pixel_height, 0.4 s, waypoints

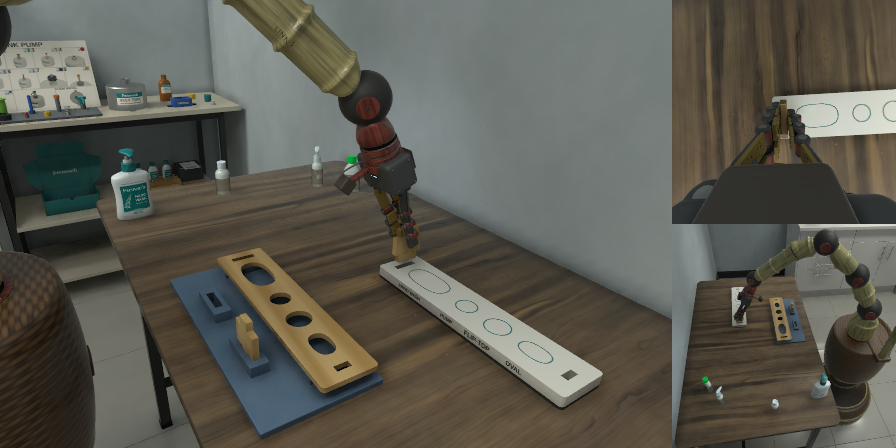R 139 381 789, 33 92 20, 52 0 -86, 9. Base. Camera 465, 1 41 91, 100 -2 0

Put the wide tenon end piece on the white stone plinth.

R405238078501498499491 B500500500
